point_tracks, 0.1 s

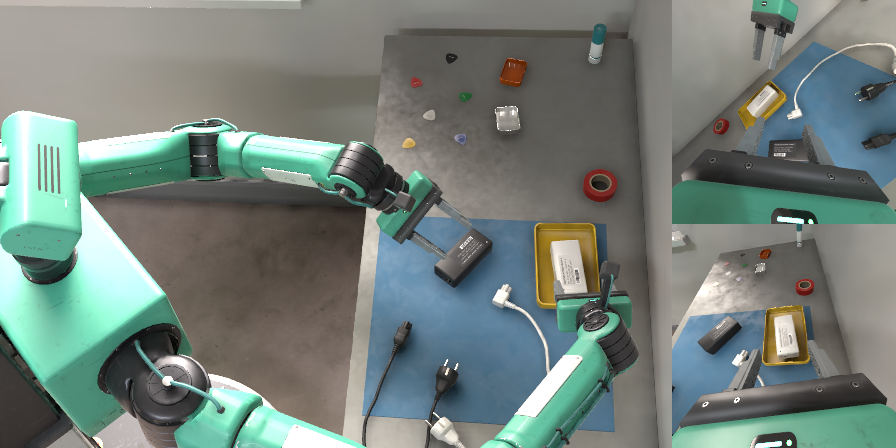R 409 105 1671, 5 -34 94, 99 -7 -7, 68. L 196 23 1700, 78 53 33, -60 77 19, 56. Camera 1627, -9 -53 -85
0: (595.1, 317.3, 1.559)
1: (554.2, 287.7, 1.674)
2: (607.7, 284.4, 1.668)
10: (396.8, 198.1, 1.661)
11: (436.8, 253.7, 1.707)
12: (465.1, 218.9, 1.693)

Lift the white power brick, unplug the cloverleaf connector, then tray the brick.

done
